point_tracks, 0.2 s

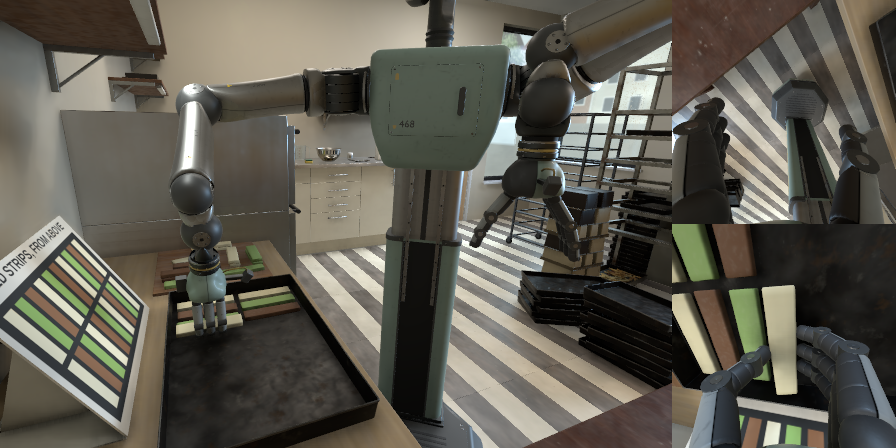R -283 220 793, -10 89 45, 38 45 -81, 27, tips 0 -24 145, 23 22 146, 0 22 147, -23 21 146. L 326 34 620, -1 96 27, -96 -9 25, 126, tips 0 76 145, 23 -74 147, 0 -74 147, -23 -74 147. Base. Camera 472, 2 -96 -27
0: (205.0, 277.4, 0.739)
1: (207.7, 314.3, 0.812)
2: (209.7, 328.6, 0.774)
3: (0.000, -0.024, 0.145)
4: (0.023, 0.022, 0.146)
5: (0.000, 0.022, 0.147)
6: (-0.023, 0.021, 0.146)
10: (532.5, 173.8, 0.587)
11: (476.6, 238.3, 0.639)
12: (568.2, 246.7, 0.602)
13: (0.000, 0.076, 0.145)
14: (0.023, -0.074, 0.147)
15: (0.000, -0.074, 0.147)
16: (-0.023, -0.074, 0.147)
base: (0.000, 0.000, 0.000)

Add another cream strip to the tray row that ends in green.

0: (204.6, 281.0, 0.740)
1: (207.6, 317.7, 0.813)
2: (209.4, 331.7, 0.776)
6: (-0.023, 0.021, 0.147)
10: (532.5, 173.9, 0.587)
11: (476.6, 238.3, 0.639)
12: (568.2, 246.7, 0.602)
